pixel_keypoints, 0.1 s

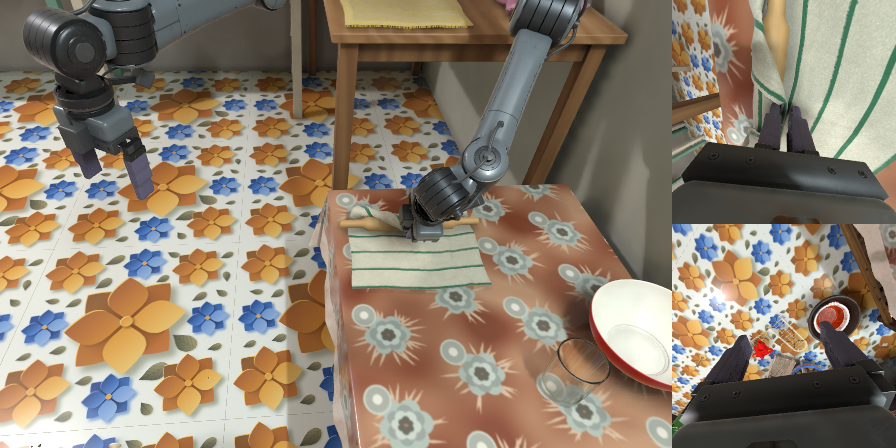R -334 -70 697, -4 71 70, 91 33 -27, 94. L 160 12 942, -6 29 95, 2 96 -29, 14. Base. Camera 698, 4 -71 -70

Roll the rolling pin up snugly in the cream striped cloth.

R256327500 L592480497 B500500500
